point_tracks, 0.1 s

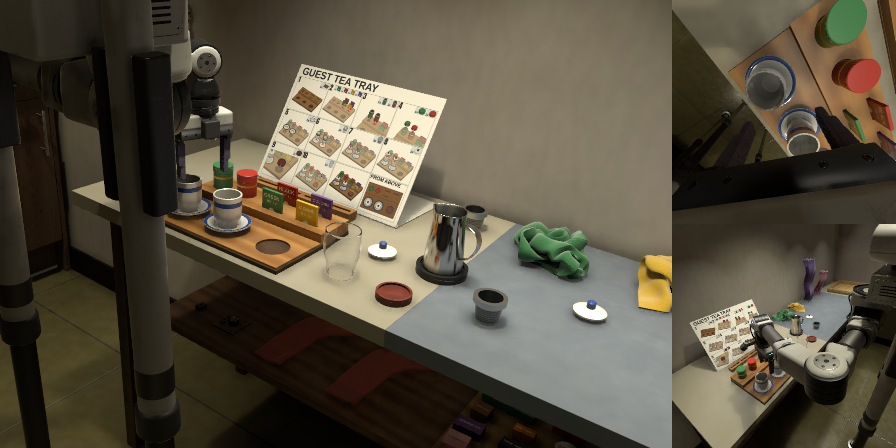R -271 -112 1359, -7 90 43, 80 -20 56, 84. Base. Camera 611, 7 -90 -42
0: (201.4, 110.7, 1.308)
1: (178.3, 172.0, 1.330)
2: (225.1, 164.2, 1.388)
base: (0.000, 0.000, 0.000)

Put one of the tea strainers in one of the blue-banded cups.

0: (229.3, 113.4, 1.276)
1: (204.2, 175.4, 1.301)
2: (252.9, 168.7, 1.353)
